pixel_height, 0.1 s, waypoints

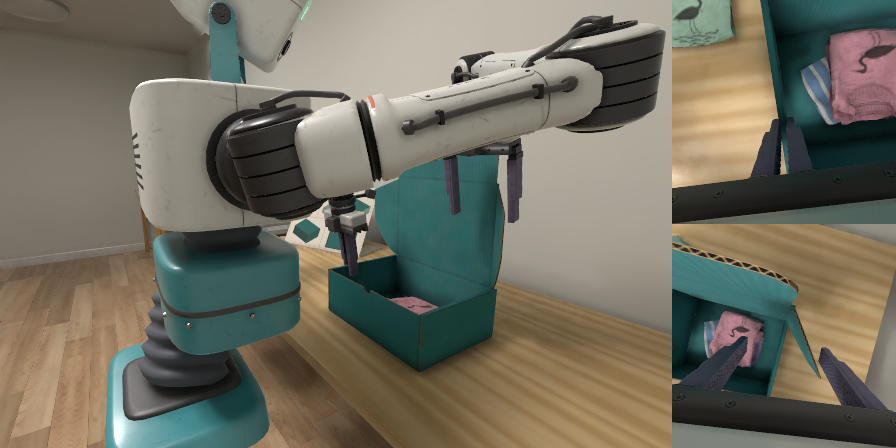R 293 111 676, 18 97 14, 64 0 -77, 109. L 41 305 879, 13 99 9, 55 0 -83, 9. Base. Camera 405, 0 20 98, 100 0 0

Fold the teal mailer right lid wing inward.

R485211293499484499496 L351269100500499501498 B500500500
